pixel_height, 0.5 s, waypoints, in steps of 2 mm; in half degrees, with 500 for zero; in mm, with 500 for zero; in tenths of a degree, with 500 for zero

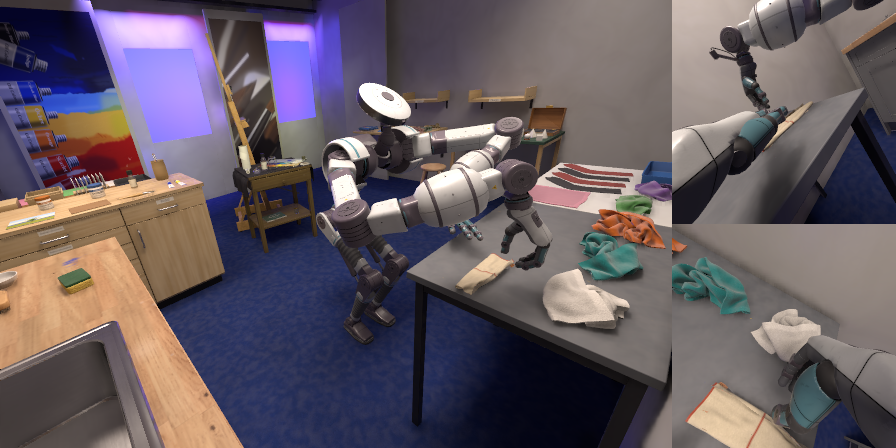R 489 496 792, -19 91 36, 62 40 -67, 32, tips 21 32 153, 30 84 155, 6 84 154. L 436 604 1075, 6 90 -42, -13 43 90, 35, tips 73 -128 92, 38 -177 119, 6 -189 126. Base. Camera 1407, -3 41 91, 100 8 0

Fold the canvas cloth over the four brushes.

R509257447504499504501t500500500i500500500m500500500 L463237403501512501499t500500500i500500501m500500500 B500500500
